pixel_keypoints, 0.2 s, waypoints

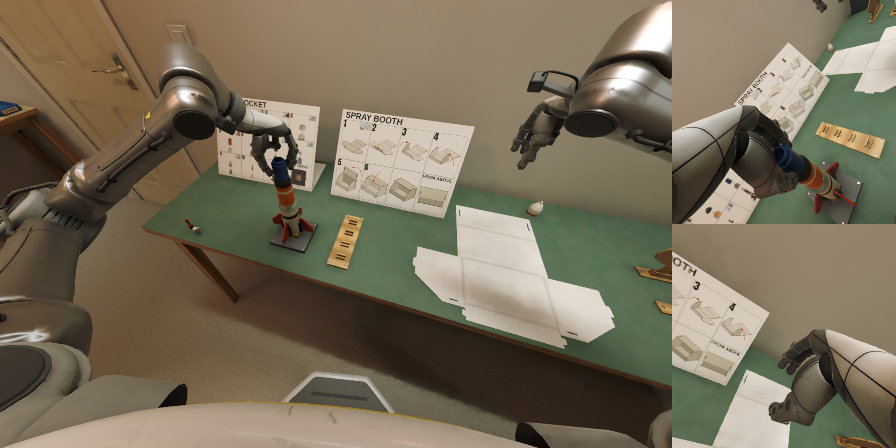R 414 -156 499, 1 65 76, 46 -67 58, 52, tips 13 16 134, 26 85 136, 7 85 135, -11 43 71. L -137 -139 544, 1 65 76, -74 51 -43, 35, tips 14 -24 133, 26 -75 135, 7 -75 135, -11 -47 60. Base. Camera 591, 0 -65 -76

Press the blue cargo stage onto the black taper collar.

R724307500684408496683382504t500499500i500500500m500500500r500500500 L429326471429413470453396483t499507500i500492500m500492500r500503507 B500500500
